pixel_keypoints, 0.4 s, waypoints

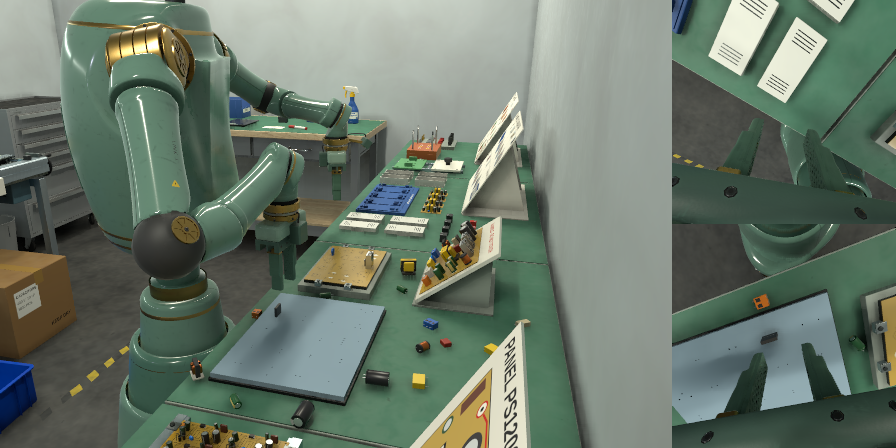R -97 101 1017, 1 95 32, 39 -30 87, 38. L 1 -84 1482, 1 95 33, 5 33 -94, 44. Base. Camera 1306, 0 -95 -32

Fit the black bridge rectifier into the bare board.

R438513495434614494446594496 L499387500500457500499448500
